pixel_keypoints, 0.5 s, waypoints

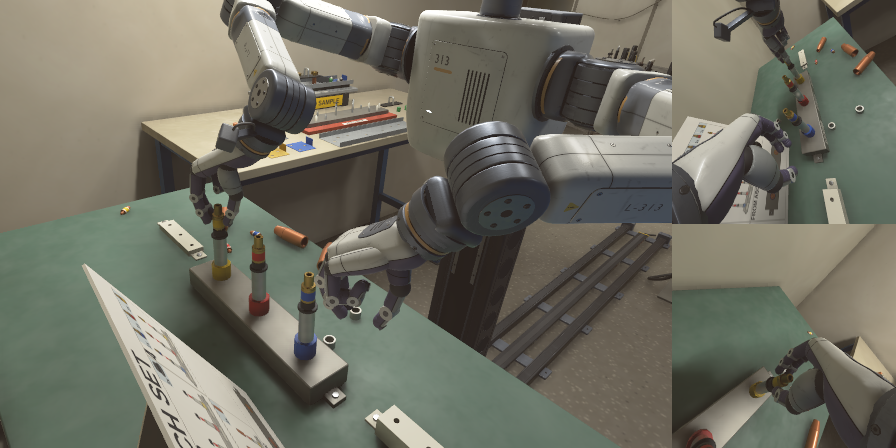R -188 -12 724, -7 88 48, -92 -24 32, 18, tips 15 30 124, 24 63 126, 6 63 125, -10 43 56, -22 41 51. L 30 98 513, -7 87 48, 88 28 -39, 29, tips 15 -25 124, 24 -69 125, 6 -69 125, -10 -41 66, -21 -39 60. Base. Camera 502, 7 -88 -48

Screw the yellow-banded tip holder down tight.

R378379501394481528371491476t500499500i500502500m500500500r500497508l501499505 L537489501547640499504615503t500501500i500500500m500500500r500500500l499500500 B500500500
